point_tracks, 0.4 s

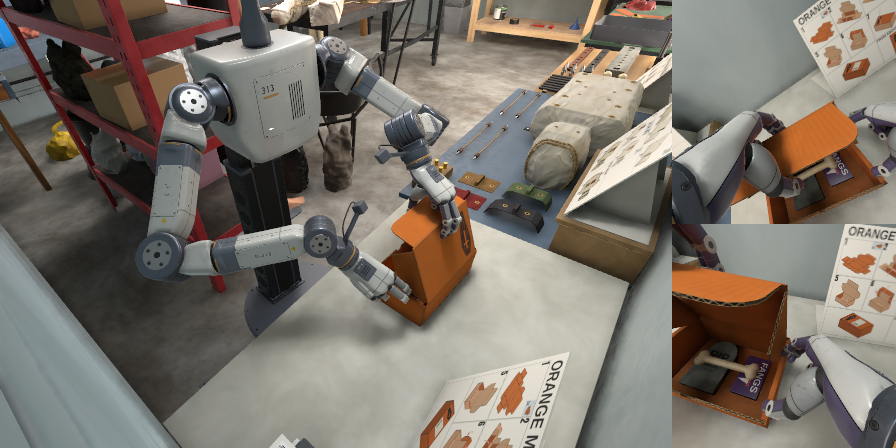R 124 140 881, 38 40 83, 70 46 -55, 73, tips 20 4 124, 24 94 125, 6 92 125, -10 41 65, -21 39 58. L 213 1 868, -2 83 56, -73 -39 56, 73, tips 15 -3 124, 24 -91 124, 7 -92 125, -10 -39 63, -21 -39 59. Base. Camera 1555, -5 -76 -65
0: (372.5, 267.2, 0.782)
1: (372.9, 272.1, 0.907)
2: (403.8, 294.0, 0.856)
3: (0.020, 0.004, 0.124)
4: (0.024, 0.094, 0.125)
5: (0.006, 0.092, 0.125)
6: (-0.010, 0.041, 0.065)
7: (-0.021, 0.039, 0.058)
10: (436.2, 176.6, 0.802)
11: (410.4, 215.8, 0.894)
12: (445.5, 231.6, 0.842)
13: (0.015, -0.003, 0.124)
14: (0.024, -0.091, 0.124)
15: (0.007, -0.092, 0.125)
16: (-0.010, -0.039, 0.063)
17: (-0.021, -0.039, 0.059)
base: (0.000, 0.000, 0.000)

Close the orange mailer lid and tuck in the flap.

0: (374.3, 271.5, 0.788)
1: (374.2, 275.7, 0.913)
2: (404.9, 298.1, 0.862)
3: (0.016, 0.003, 0.124)
4: (0.023, 0.092, 0.125)
5: (0.006, 0.091, 0.125)
10: (422.3, 192.7, 0.852)
11: (406.6, 232.9, 0.934)
12: (433.6, 243.1, 0.887)
13: (0.016, -0.034, 0.122)
14: (0.023, -0.073, 0.124)
15: (0.006, -0.075, 0.124)
16: (-0.010, -0.040, 0.060)
17: (-0.020, -0.040, 0.055)
base: (0.000, 0.000, -0.001)
